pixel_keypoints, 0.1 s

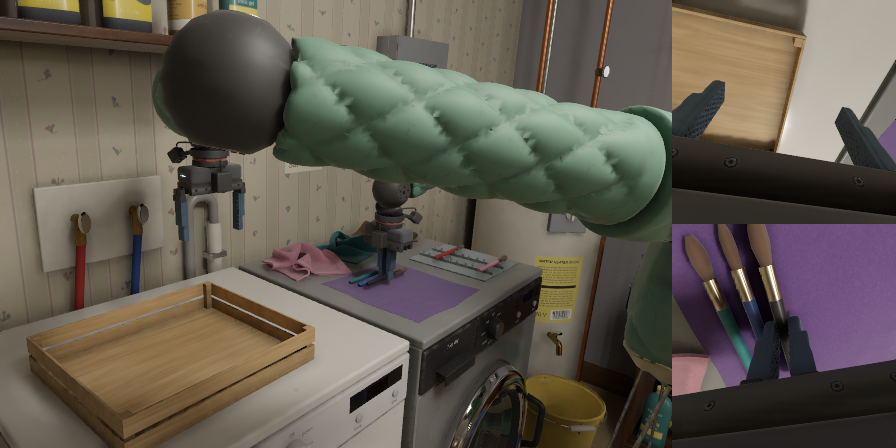R 120 121 1212, -3 97 26, 73 20 -65, 11. L -235 9 953, -3 97 26, 67 -17 72, 110. Base. Camera 449, 4 -97 -26

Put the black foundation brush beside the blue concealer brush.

R551506501544575499552579503 L374412500 B500500500
